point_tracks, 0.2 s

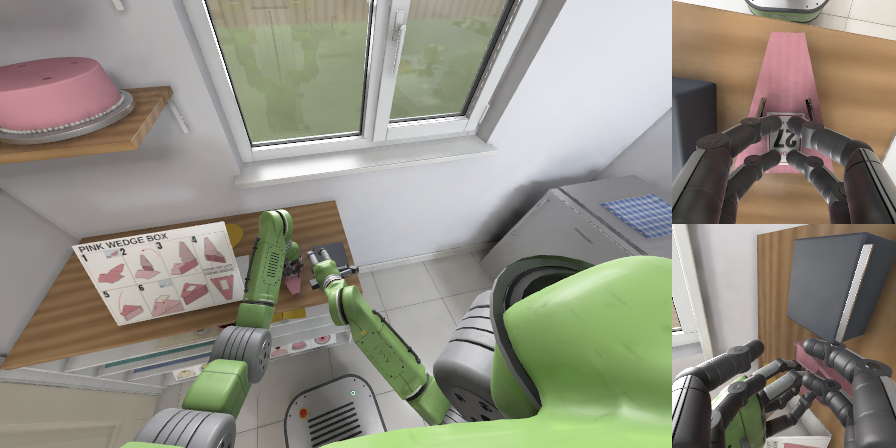R -61 124 737, -34 -24 91, 21 92 33, 35, tips 18 -25 147, 18 26 147, -18 25 147, -18 -26 147. L -167 160 812, 0 63 78, -94 26 -21, 4, tips 18 10 146, 18 -10 146, -18 -10 147, -18 10 147. Base. Camera 1662, 0 -64 -77
0: (327.7, 277.7, 0.628)
1: (314.3, 253.4, 0.728)
2: (318.3, 267.9, 0.746)
3: (0.018, -0.025, 0.147)
4: (0.018, 0.026, 0.147)
5: (-0.018, 0.025, 0.147)
6: (-0.018, -0.026, 0.147)
10: (283.1, 249.4, 0.719)
11: (285.6, 268.2, 0.809)
12: (292.2, 266.3, 0.814)
13: (0.018, 0.010, 0.146)
14: (0.018, -0.010, 0.146)
15: (-0.018, -0.010, 0.147)
16: (-0.018, 0.010, 0.147)
base: (0.000, 0.000, 0.000)

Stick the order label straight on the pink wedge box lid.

0: (327.6, 277.3, 0.629)
1: (314.3, 253.2, 0.729)
2: (318.3, 267.6, 0.747)
5: (-0.018, 0.026, 0.147)
10: (283.4, 250.6, 0.723)
11: (285.7, 269.3, 0.813)
12: (292.6, 267.3, 0.819)
13: (0.018, 0.011, 0.147)
14: (0.018, -0.011, 0.147)
